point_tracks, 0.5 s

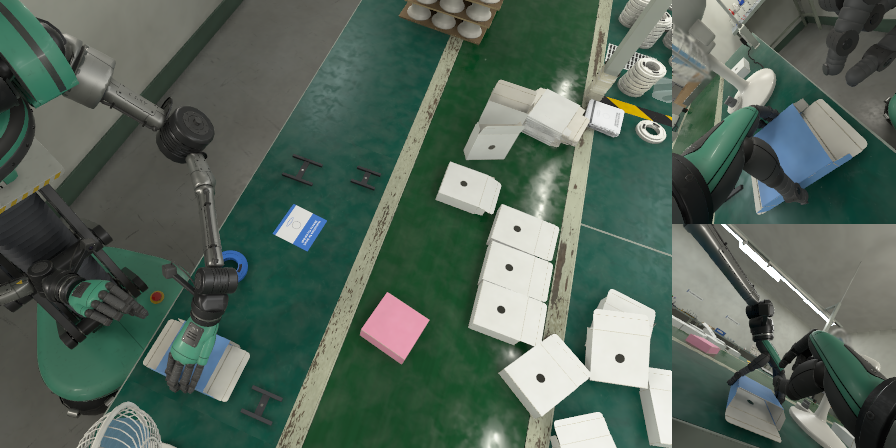R -397 180 943, 80 54 26, 47 -29 -84, 6, tips 15 31 124, 15 61 126, 6 44 74, -10 40 66, -21 39 59. L -303 280 984, -9 54 84, 46 -73 51, 96, tips 15 20 119, 21 -113 120, 4 -113 121, -13 -109 121, -28 -107 101. Base. Camera 1039, 6 -50 -86
0: (84.1, 281.2, 0.911)
1: (138.8, 312.2, 0.954)
2: (140.4, 310.6, 0.932)
3: (0.015, 0.031, 0.124)
4: (0.015, 0.061, 0.126)
5: (0.006, 0.044, 0.074)
6: (-0.010, 0.040, 0.066)
7: (-0.021, 0.039, 0.059)
10: (181.5, 336.4, 0.884)
11: (208.7, 332.0, 1.014)
12: (174.9, 379.7, 0.955)
13: (0.015, 0.020, 0.119)
14: (0.021, -0.113, 0.120)
15: (0.004, -0.113, 0.121)
16: (-0.013, -0.109, 0.121)
17: (-0.028, -0.107, 0.101)
base: (0.000, 0.000, 0.000)

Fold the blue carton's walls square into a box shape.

0: (93.3, 283.0, 0.904)
1: (149.0, 313.7, 0.937)
2: (149.7, 312.1, 0.920)
3: (0.015, 0.038, 0.123)
4: (0.016, 0.054, 0.124)
5: (0.006, 0.044, 0.073)
6: (-0.010, 0.040, 0.065)
10: (173.8, 335.3, 0.838)
11: (203.4, 329.4, 0.969)
12: (167.1, 379.2, 0.912)
13: (0.015, 0.008, 0.123)
14: (0.021, -0.102, 0.126)
15: (0.004, -0.107, 0.124)
16: (-0.013, -0.103, 0.122)
17: (-0.028, -0.102, 0.104)
